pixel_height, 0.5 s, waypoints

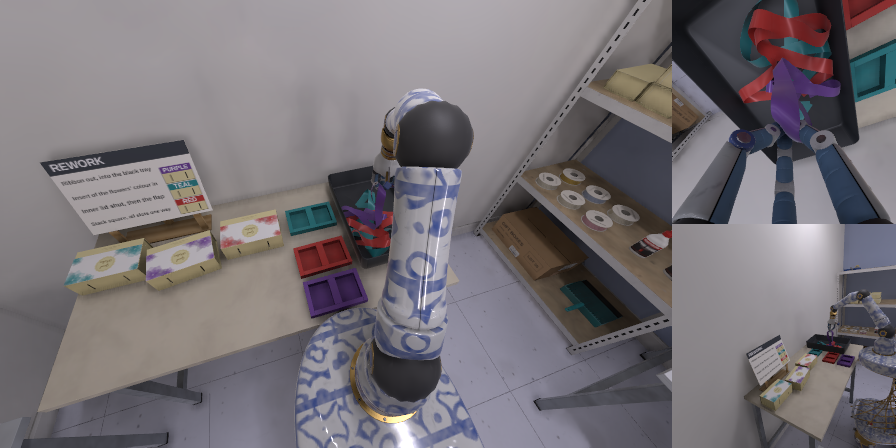R 155 577 623, 0 99 16, -78 -10 62, 0, tips 0 -5 147, 6 3 149, -4 4 148. Base. Camera 774, 0 78 62, 100 0 0

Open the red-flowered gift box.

R380222048482503501538t500525483i467481472m531481473
